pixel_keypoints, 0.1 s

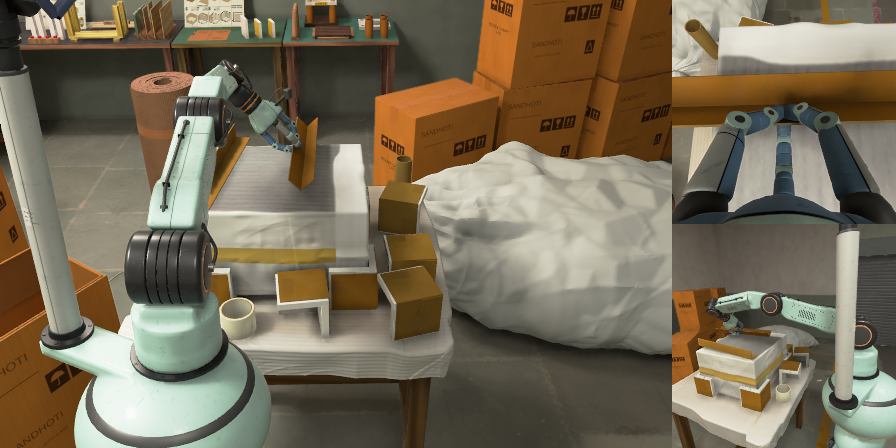R -107 -212 1638, 70 61 37, -38 75 -54, 0, tips 0 -7 146, 6 2 145, -9 5 146. Base. Camera 884, -1 -84 -54

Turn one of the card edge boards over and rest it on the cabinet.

R427344505463381508457396502t500519488i476487481m526485480 B500500500
